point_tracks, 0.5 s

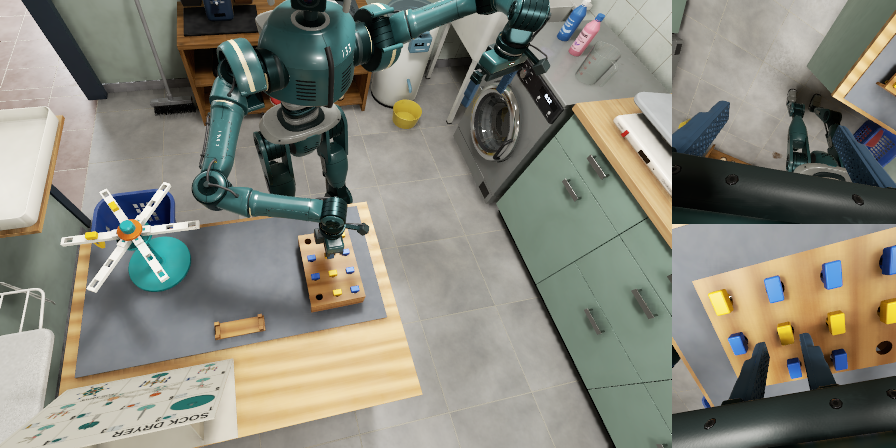R -21 73 1052, -8 48 87, 22 86 -46, 34. L 380 -332 915, -7 48 87, -87 40 -29, 110. Base. Camera 1070, 7 -49 -87
0: (330.7, 228.7, 0.947)
1: (326.1, 239.8, 1.064)
2: (329.9, 256.1, 1.039)
10: (506.3, 51.0, 0.810)
11: (463.9, 100.8, 0.896)
12: (501.9, 86.2, 0.934)
base: (0.000, 0.000, 0.000)

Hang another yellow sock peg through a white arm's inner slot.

0: (330.2, 234.9, 0.973)
1: (325.8, 245.0, 1.090)
2: (329.4, 261.1, 1.066)
10: (506.3, 51.0, 0.810)
11: (463.8, 100.9, 0.896)
12: (501.9, 86.2, 0.934)
